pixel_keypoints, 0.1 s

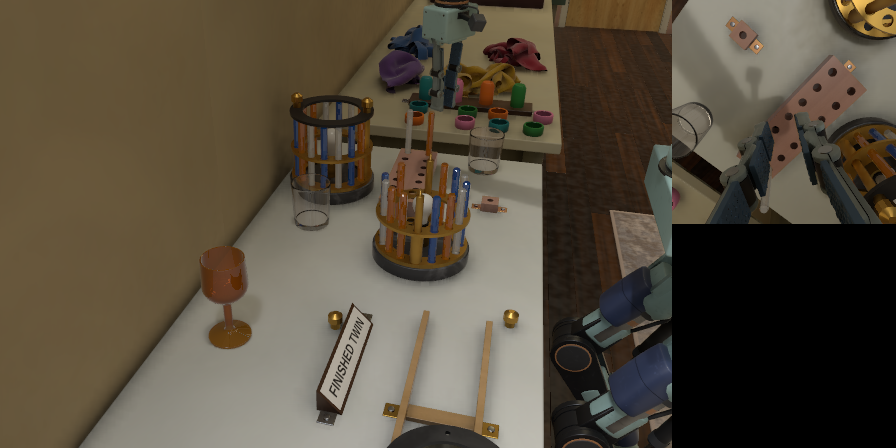R 218 -255 1306, 0 86 50, -73 34 -59, 25. Base. Camera 669, 0 -86 -51

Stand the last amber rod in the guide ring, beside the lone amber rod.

R606217547608298546595306546 B500500500
